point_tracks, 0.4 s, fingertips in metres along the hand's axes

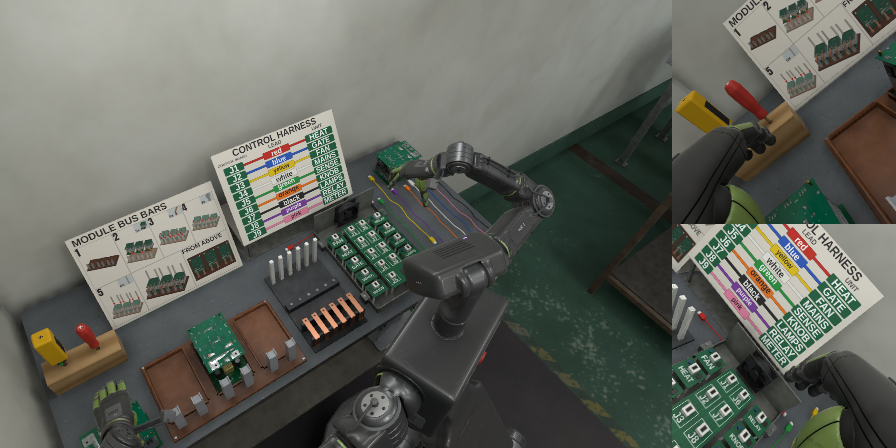R 209 -87 1423, -6 63 78, -81 -48 33, 96, tips 15 -12 123, 21 106 124, 4 106 125, -13 107 122, -28 104 102. L -480 444 1149, -12 50 86, 51 77 -38, 96, tips 15 26 114, 21 -120 115, 4 -121 116, -13 -121 113, -28 -118 91. Base. Camera 1339, 5 -63 -78
0: (414.6, 163.3, 1.330)
1: (424.6, 202.4, 1.404)
2: (390.1, 184.1, 1.442)
3 thumb: (0.015, -0.012, 0.123)
4 index: (0.021, 0.106, 0.124)
5 middle: (0.004, 0.106, 0.125)
6 ring: (-0.013, 0.107, 0.122)
7 little: (-0.028, 0.104, 0.102)
10: (116.7, 402.8, 1.046)
11: (138.7, 435.7, 1.127)
12: (121.4, 390.1, 1.171)
13 thumb: (0.015, 0.026, 0.114)
14 index: (0.021, -0.120, 0.115)
15 middle: (0.004, -0.121, 0.116)
16 ring: (-0.013, -0.121, 0.113)
17 little: (-0.028, -0.118, 0.091)
base: (0.000, 0.000, 0.000)

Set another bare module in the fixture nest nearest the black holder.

0: (414.5, 163.2, 1.330)
1: (424.5, 202.4, 1.404)
2: (390.0, 184.0, 1.442)
10: (110.4, 409.9, 1.039)
11: (134.5, 441.3, 1.121)
12: (111.5, 398.5, 1.160)
13 thumb: (0.015, 0.027, 0.115)
14 index: (0.021, -0.119, 0.115)
15 middle: (0.004, -0.120, 0.116)
16 ring: (-0.013, -0.121, 0.112)
17 little: (-0.029, -0.118, 0.091)
